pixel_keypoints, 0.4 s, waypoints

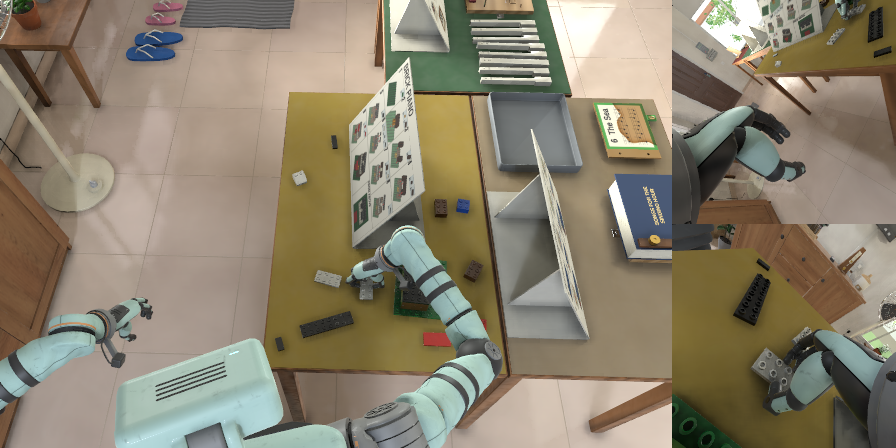R 72 157 1340, 5 59 81, -100 -3 9, 18, tips 14 16 91, 14 56 92, 5 37 58. L -420 218 1149, 0 52 86, -38 79 -48, 39, tips 12 -13 104, 18 -65 105, 3 -65 105. Base. Camera 2014, 0 -52 -86

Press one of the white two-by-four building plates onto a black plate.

R533548471539590473527589473t500501499i500497499m500500500 L285617500296670499313630501t500500500i500499500m500499500 B500500500
